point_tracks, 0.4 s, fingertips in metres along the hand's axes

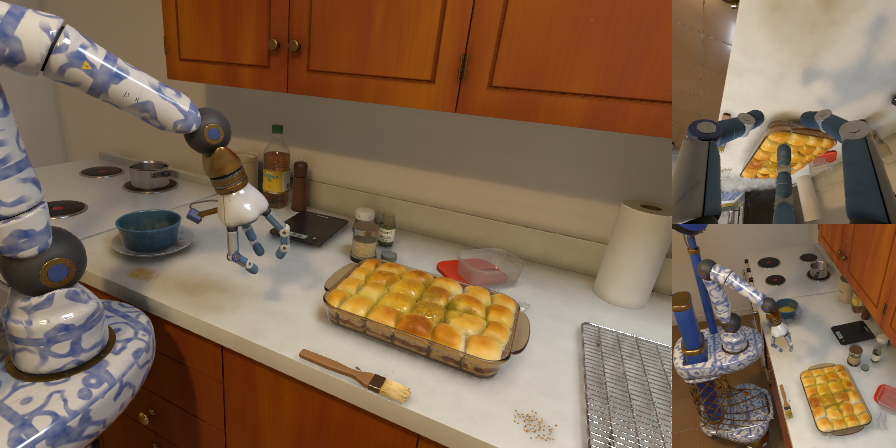R -136 60 785, 28 83 48, 49 -55 67, 46, tips 0 -34 146, 26 15 145, -26 15 145. Camera 486, 7 -93 -37
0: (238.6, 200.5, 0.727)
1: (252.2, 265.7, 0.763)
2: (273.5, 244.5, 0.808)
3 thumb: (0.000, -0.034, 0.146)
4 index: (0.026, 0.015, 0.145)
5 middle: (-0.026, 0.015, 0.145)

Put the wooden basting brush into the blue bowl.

0: (250.1, 215.4, 0.691)
1: (265.3, 285.0, 0.718)
2: (287.0, 261.6, 0.767)
3 thumb: (0.000, -0.031, 0.147)
4 index: (0.027, 0.016, 0.147)
5 middle: (-0.027, 0.016, 0.147)
